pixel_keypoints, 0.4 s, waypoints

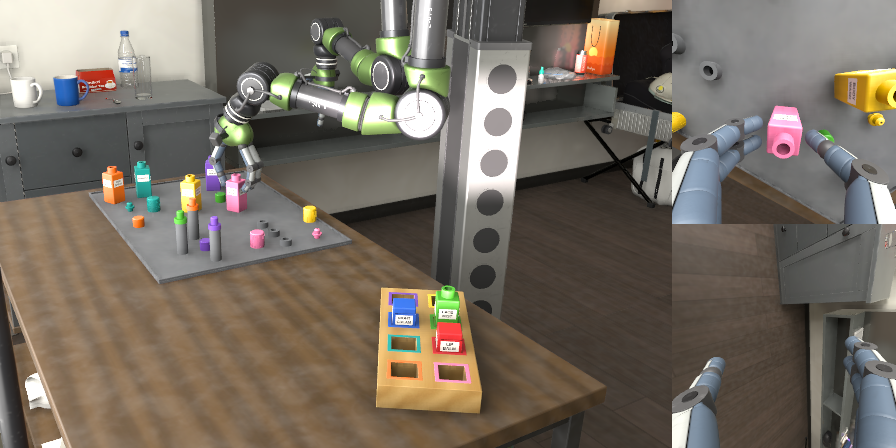R -74 -363 2193, -34 52 78, -39 -84 39, 126, tips 0 -75 146, 12 74 147, -12 74 147. L -222 -93 1626, 0 94 35, -88 -16 44, 46, tips 0 32 146, 12 -31 147, -12 -32 146. Base. Camera 574, 2 -93 -36

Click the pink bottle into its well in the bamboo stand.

R488278500 L397357500390434498409438501t500493500i500508500m500507500 B500500500
